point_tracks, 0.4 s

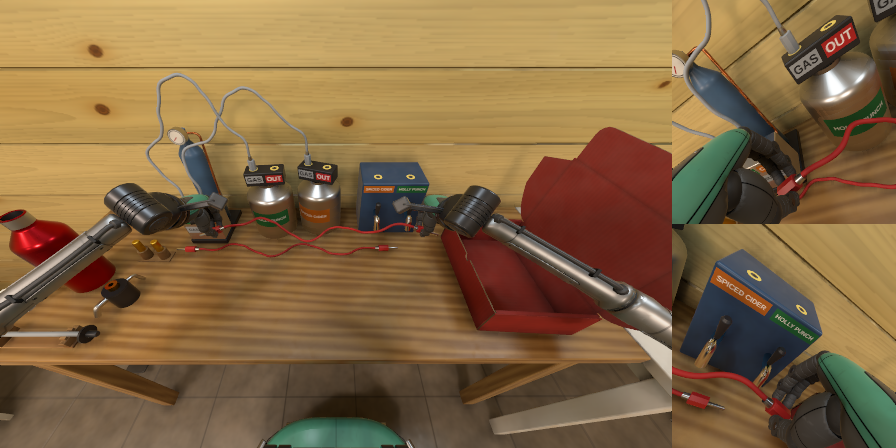R 221 11 567, 3 59 81, 20 -79 58, 13, tips 15 34 124, 23 61 125, 7 61 125, -10 42 56, -22 41 51. L -302 12 557, 1 60 80, 21 78 -59, 13, tips 15 -33 124, 24 -61 125, 6 -61 125, -10 -43 56, -22 -42 51. Base. Head 0 38. Camera 525, 0 -72 -69
0: (438.8, 194.5, 0.470)
1: (422.6, 232.7, 0.557)
2: (422.2, 222.3, 0.576)
3: (0.015, 0.034, 0.124)
4: (0.023, 0.061, 0.125)
5: (0.007, 0.061, 0.125)
6: (-0.010, 0.042, 0.056)
7: (-0.022, 0.041, 0.051)
10: (188.0, 193.5, 0.461)
11: (212.7, 233.1, 0.547)
12: (214.1, 222.7, 0.567)
13: (0.015, -0.033, 0.124)
14: (0.024, -0.061, 0.125)
15: (0.006, -0.061, 0.125)
16: (-0.010, -0.043, 0.056)
17: (-0.022, -0.042, 0.051)
base: (0.000, 0.000, 0.000)
head: (0.001, 0.664)

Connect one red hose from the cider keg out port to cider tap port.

0: (450.9, 180.4, 0.437)
1: (421.4, 213.9, 0.540)
2: (423.3, 207.4, 0.549)
3: (0.018, 0.057, 0.114)
4: (0.022, 0.049, 0.120)
5: (0.005, 0.050, 0.120)
6: (-0.011, 0.042, 0.056)
7: (-0.021, 0.040, 0.052)
10: (180.8, 175.9, 0.426)
11: (220.3, 211.5, 0.526)
12: (219.1, 205.1, 0.535)
13: (0.018, -0.058, 0.114)
14: (0.022, -0.048, 0.120)
15: (0.005, -0.050, 0.120)
17: (-0.021, -0.041, 0.051)
